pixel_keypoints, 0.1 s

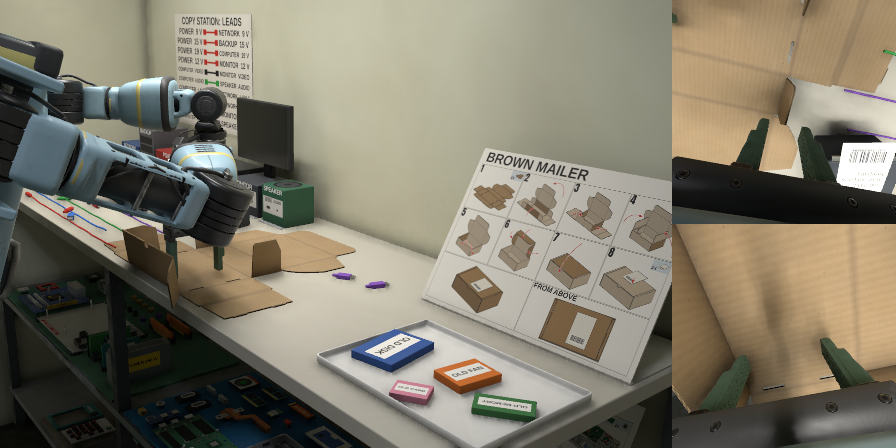R -270 85 1469, -2 97 26, 80 -14 58, 84. L -271 -53 1668, -1 96 27, -61 -21 76, 36. Base. Camera 495, 1 -96 -26

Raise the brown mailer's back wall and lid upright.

R358474500 L375383500371459500383467500 B500500500
